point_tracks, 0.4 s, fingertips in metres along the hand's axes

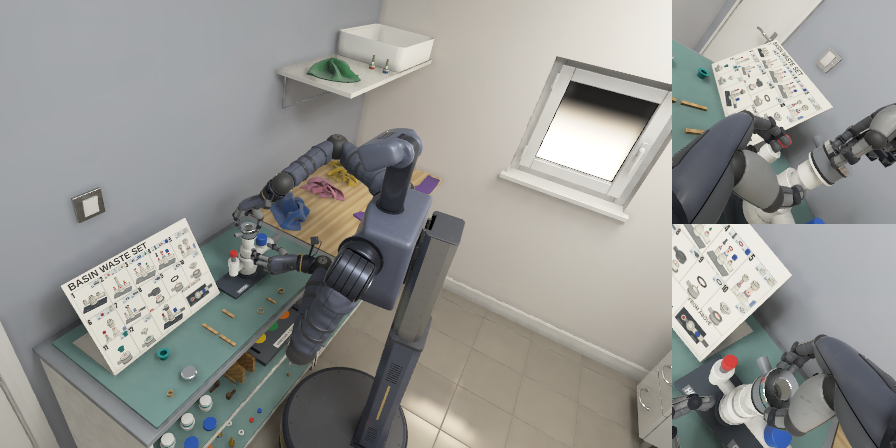R -308 9 1460, -15 81 57, -97 -23 7, 49, tips 15 15 125, 24 78 125, 6 80 126, -10 42 56, -22 42 51. L -259 88 1453, -74 -40 54, 67 -34 66, 52, tips 15 -13 125, 24 -80 125, 6 -80 125, -10 -41 66, -22 -39 59. Base. Camera 1131, 14 -81 -57
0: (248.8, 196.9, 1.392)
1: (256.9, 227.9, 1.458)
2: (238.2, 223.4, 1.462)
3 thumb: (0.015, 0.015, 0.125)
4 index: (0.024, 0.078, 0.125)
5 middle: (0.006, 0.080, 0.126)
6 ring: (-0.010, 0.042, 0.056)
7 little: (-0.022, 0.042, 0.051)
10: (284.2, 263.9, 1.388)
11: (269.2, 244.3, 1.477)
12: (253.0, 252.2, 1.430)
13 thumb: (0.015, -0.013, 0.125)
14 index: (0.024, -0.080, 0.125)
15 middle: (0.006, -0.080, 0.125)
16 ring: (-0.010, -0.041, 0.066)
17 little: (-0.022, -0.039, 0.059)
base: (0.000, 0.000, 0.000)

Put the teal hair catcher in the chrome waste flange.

0: (248.7, 196.8, 1.392)
1: (254.7, 227.4, 1.459)
2: (240.2, 223.8, 1.462)
3 thumb: (0.016, 0.046, 0.117)
4 index: (0.022, 0.062, 0.123)
5 middle: (0.006, 0.064, 0.122)
7 little: (-0.022, 0.042, 0.052)
10: (284.6, 264.3, 1.387)
11: (269.6, 244.7, 1.476)
12: (253.3, 252.6, 1.428)
14 index: (0.023, -0.080, 0.125)
16 ring: (-0.010, -0.040, 0.066)
